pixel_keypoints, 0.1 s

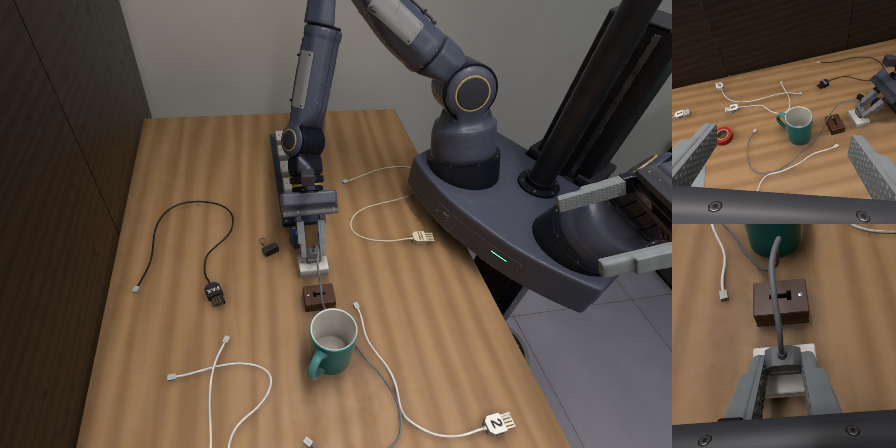R -48 55 854, 8 100 5, -98 9 -18, 28. L 287 8 477, -91 29 29, 7 -59 81, 110. Base. Camera 709, 8 -68 -73

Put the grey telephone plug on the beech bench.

R472441486481529482471530488 L866460501729461500777565500 B500500500
